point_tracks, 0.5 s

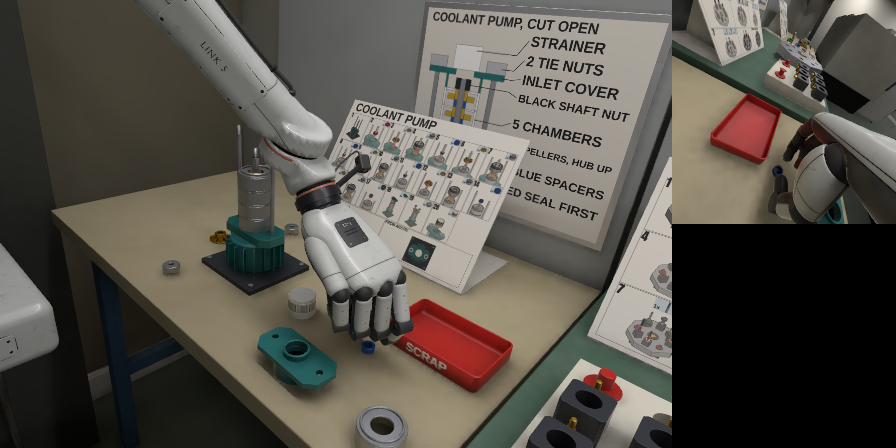R 43 156 694, 0 88 47, 62 37 -70, 14, tips 24 41 155, 25 91 157, 9 61 105, -14 57 94, -30 56 85. Base. Camera 457, 7 -91 -41
0: (367.1, 260.2, 0.638)
1: (357.1, 323.7, 0.706)
2: (372.2, 335.8, 0.683)
3: (0.024, 0.041, 0.155)
4: (0.025, 0.091, 0.157)
5: (0.009, 0.061, 0.105)
6: (-0.014, 0.057, 0.094)
7: (-0.030, 0.056, 0.085)
base: (0.000, 0.000, 0.000)

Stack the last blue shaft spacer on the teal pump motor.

0: (369.3, 272.6, 0.639)
1: (359.2, 335.5, 0.706)
2: (374.4, 347.8, 0.683)
5: (0.008, 0.062, 0.105)
6: (-0.015, 0.057, 0.094)
7: (-0.030, 0.055, 0.085)
